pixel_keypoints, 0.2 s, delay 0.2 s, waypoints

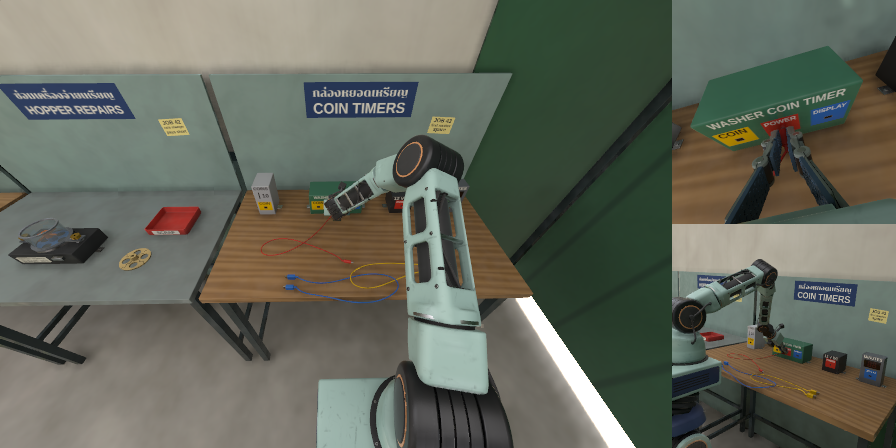R 0 -70 992, -2 -6 100, 100 -1 2, 11. Base. Camera 707, 0 -71 -70

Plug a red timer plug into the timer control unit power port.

R500472507497473506501473506 B500500500
